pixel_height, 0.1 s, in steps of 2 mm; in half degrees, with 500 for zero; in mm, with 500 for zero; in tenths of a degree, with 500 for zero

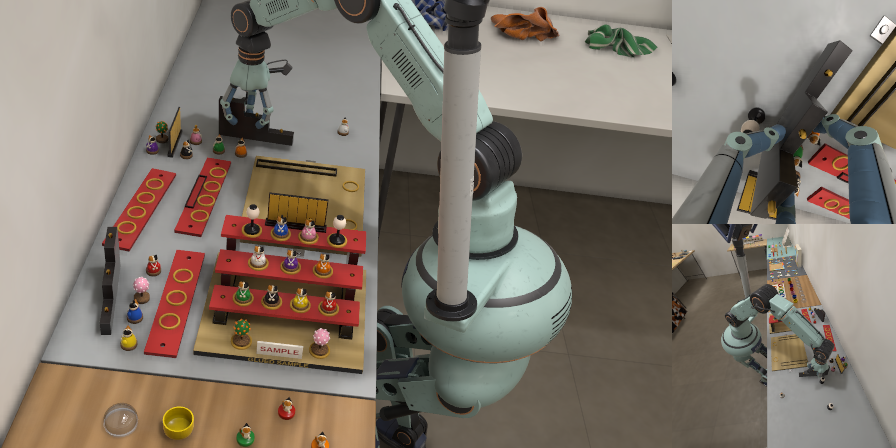R -96 995 1587, 0 100 -1, -11 -1 -99, 37, tips 0 -6 146, 30 22 146, -30 22 146. Base. Camera 1808, 7 63 77, 99 -11 0

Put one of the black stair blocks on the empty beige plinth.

R250103424500500500485t500519488i496484497m505484498 B500500500
